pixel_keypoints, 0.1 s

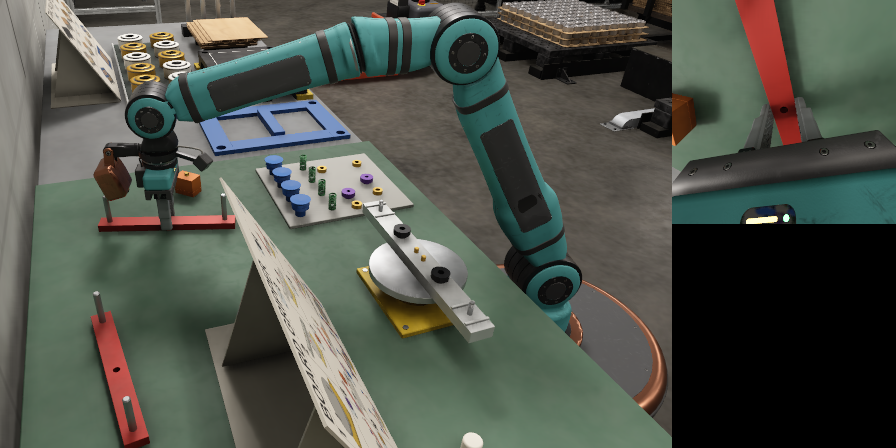R -330 -11 1139, -4 84 54, 10 54 -83, 30. Base. Camera 632, 4 -84 -54

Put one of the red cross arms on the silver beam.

R325401495333480485331488507 B500500500
